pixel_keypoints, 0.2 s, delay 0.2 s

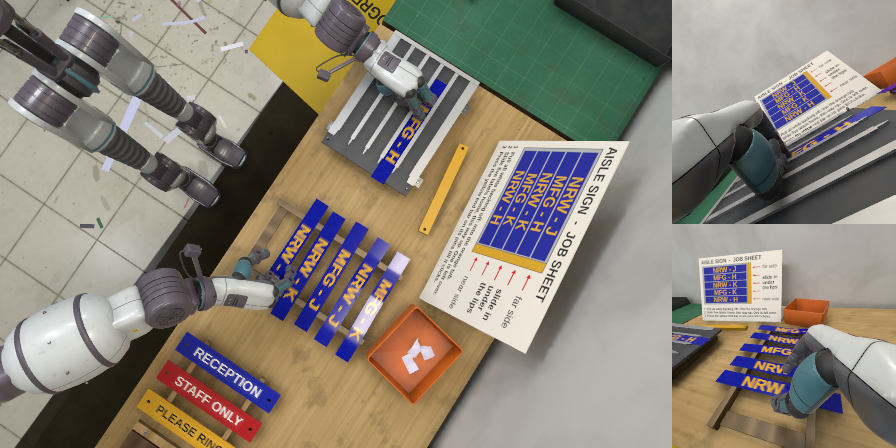R -131 86 968, 32 -42 85, 84 54 -4, 25, tips 21 27 153, 22 90 155, 9 55 93. L 186 -256 1004, 52 43 74, -64 -38 67, 0, tips 30 -55 100, 25 -66 155, 8 -54 93. Base. Camera 1041, 0 -8 -100

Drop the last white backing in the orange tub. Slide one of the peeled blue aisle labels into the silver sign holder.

R415603500433549500450566500t500500500i500500500m500500500 L575250527591301527598304528t500500501i503521492m500500500 B500500500
